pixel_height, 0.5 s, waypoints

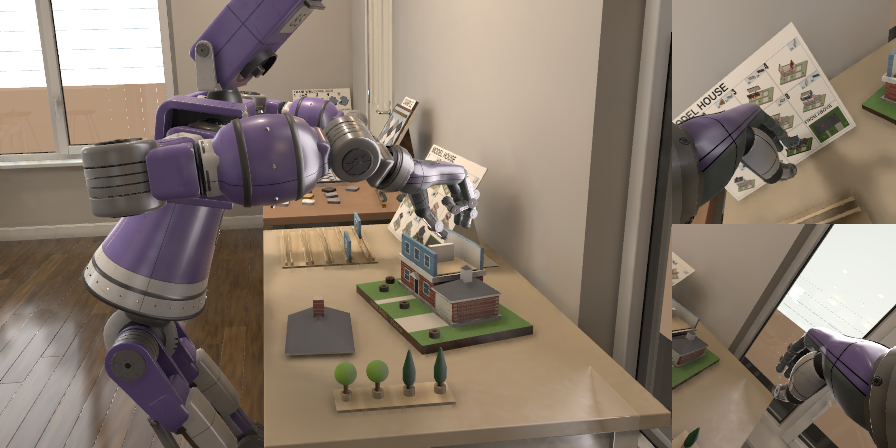R 167 275 969, 38 91 19, 81 -42 40, 18, tips 15 30 125, 24 63 125, 6 63 125, -10 41 66. L 143 427 1793, -1 100 -1, -99 -1 -16, 27, tips 15 -26 124, 23 -68 125, 6 -68 126, -10 -41 66. Base. Camera 592, -1 27 96, 100 2 0

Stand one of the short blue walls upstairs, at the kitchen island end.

R452224316500500500501t500500500i500499500m500500500r500500500 L361199116501506499500t500500500i500500500m500500500r500500500 B500500500
